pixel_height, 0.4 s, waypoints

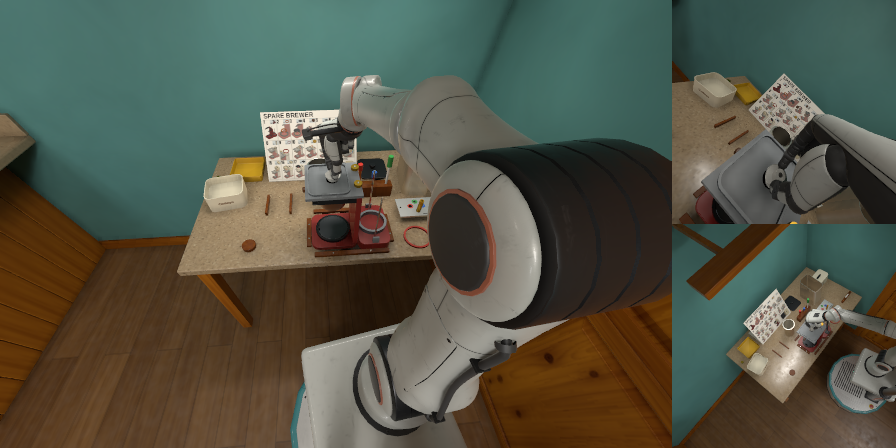R -10 475 612, 1 100 1, -33 -1 94, 10, tips 22 44 176, 22 87 178, 9 64 90, -15 61 80, -31 60 73. Base. Camera 786, 0 77 64, 100 0 0

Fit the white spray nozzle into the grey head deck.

R332171300500500500490t501506499i501494498m500500500r500500500l501500500 B500500500
